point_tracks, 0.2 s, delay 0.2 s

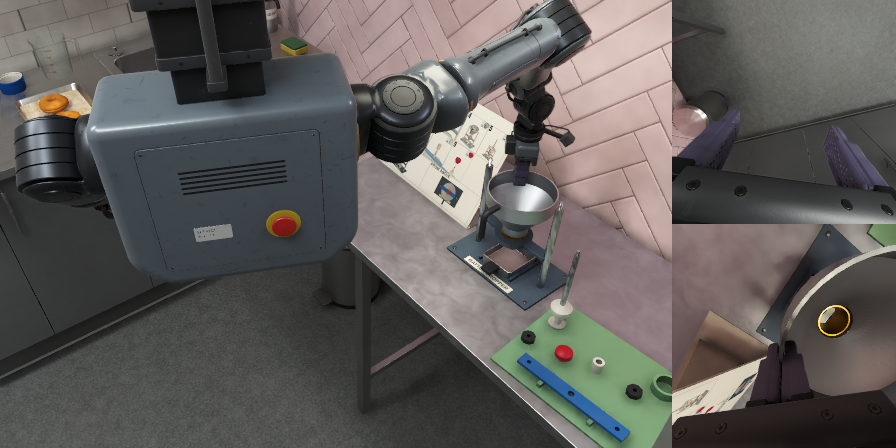R 445 -109 1539, 4 76 65, -17 65 -74, 6. L -437 -164 1618, 3 75 66, -99 13 -10, 94. Base. Camera 1159, -3 -75 -66
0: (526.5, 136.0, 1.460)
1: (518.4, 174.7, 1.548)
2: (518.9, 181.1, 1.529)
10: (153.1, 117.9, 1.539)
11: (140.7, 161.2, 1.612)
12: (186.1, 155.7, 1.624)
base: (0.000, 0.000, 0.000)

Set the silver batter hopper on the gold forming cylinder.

0: (526.2, 137.1, 1.464)
1: (518.2, 176.7, 1.549)
2: (518.6, 181.7, 1.534)
10: (153.1, 117.8, 1.539)
11: (140.8, 161.2, 1.612)
12: (186.1, 155.7, 1.624)
